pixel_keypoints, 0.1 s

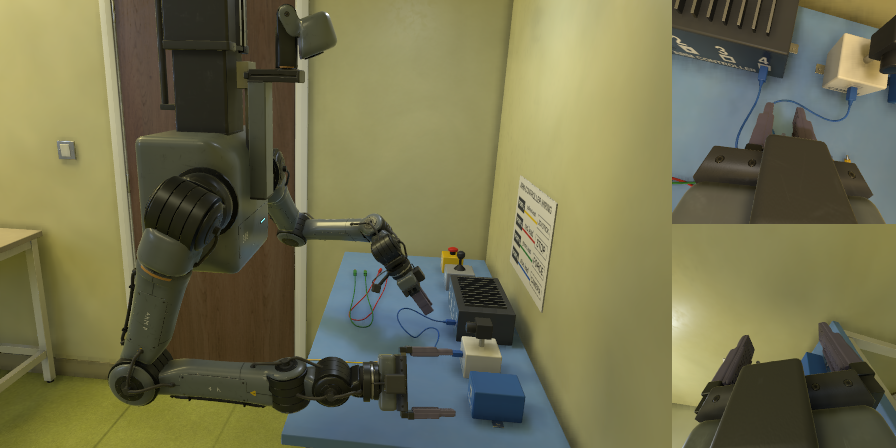R 200 287 927, 100 0 -2, 0 98 -20, 94. L 260 237 1464, 58 80 17, -9 27 -96, 30. Base. Camera 720, 2 -96 -27

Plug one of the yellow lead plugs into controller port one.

R543733500607685500610783500 L557579469582634471579623472 B500500500
